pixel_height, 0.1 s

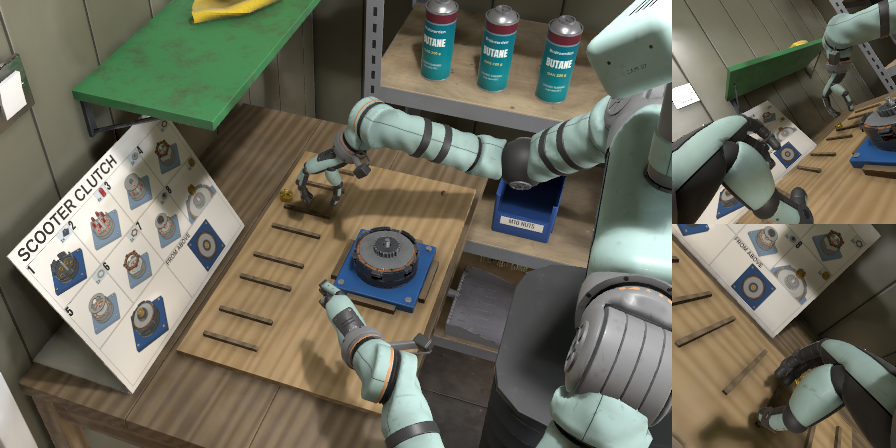R -31 960 1105, 0 100 -7, -96 2 28, 36, tips 13 15 104, 20 64 105, 5 64 105. L -1 927 793, -15 76 63, 55 60 -59, 33, tips 13 -8 92, 13 -70 92, 6 -37 62. Base. Camera 1043, 0 68 73, 100 0 0

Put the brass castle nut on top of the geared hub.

R303191068505512500501t500499500i500500500m500500500 L336312116500500500501t500501500i500500500m500500500 B500500500
